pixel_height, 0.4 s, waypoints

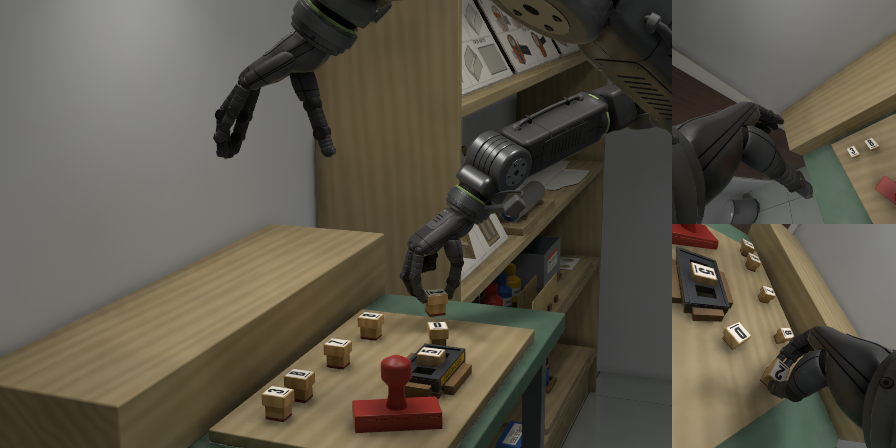R 125 435 1346, 0 100 0, -97 0 -24, 24, tips 13 20 104, 19 57 105, 5 56 105, -8 34 53, -17 32 48. L -61 167 999, 0 100 0, 97 0 -25, 81, tips 13 10 103, 18 -89 104, 3 -90 105, -11 -90 102, -24 -88 86. Base. Camera 506, -1 24 97, 100 3 0

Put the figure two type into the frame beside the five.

R434279100500424500485t501517495i499492498m500491497r500500497l500500498 L278145339 B500500500
